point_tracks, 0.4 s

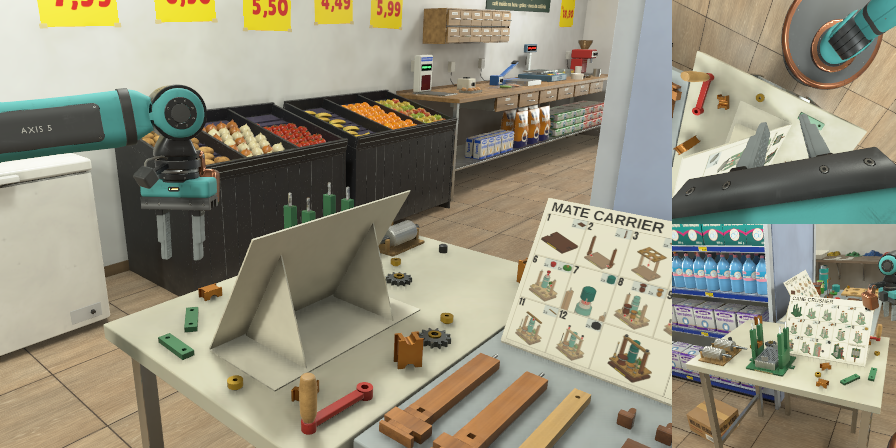R -251 45 950, -1 98 21, -100 -2 9, 42. Base. Camera 1401, 0 -95 -31
0: (177.7, 177.6, 0.925)
1: (200.0, 251.0, 0.947)
2: (162.9, 250.0, 0.953)
base: (0.000, 0.000, 0.000)

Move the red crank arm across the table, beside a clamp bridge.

0: (226.5, 174.2, 0.842)
1: (247.2, 255.8, 0.861)
2: (209.6, 251.5, 0.878)
